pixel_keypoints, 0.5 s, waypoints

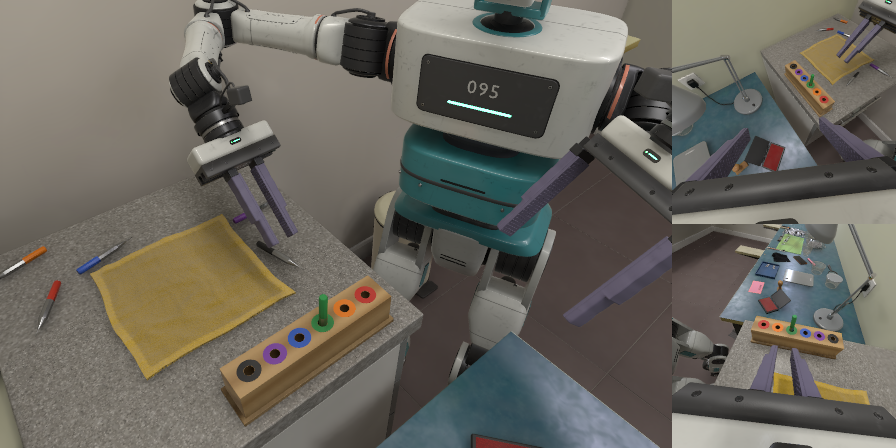R -86 15 724, 48 87 5, -74 44 -50, 25. L 231 46 529, -59 69 42, -24 -65 72, 128. Base. Camera 1517, 0 -74 -68

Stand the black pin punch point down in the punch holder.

R381396635425474667408493667 L795446500670496500744638500 B500500500
